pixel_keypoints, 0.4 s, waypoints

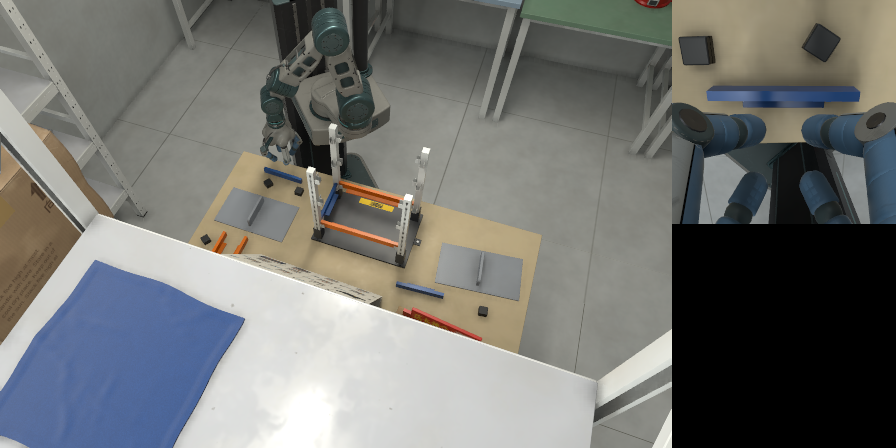R -185 -242 1792, 4 53 85, -38 -78 50, 42, tips 0 -31 158, 31 0 158, 0 30 158, -31 0 157. Base. Camera 1481, -4 -53 -85

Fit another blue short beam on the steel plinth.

R441387523448430522442411522t500500500i500500500m500500500r500500500 B500500500
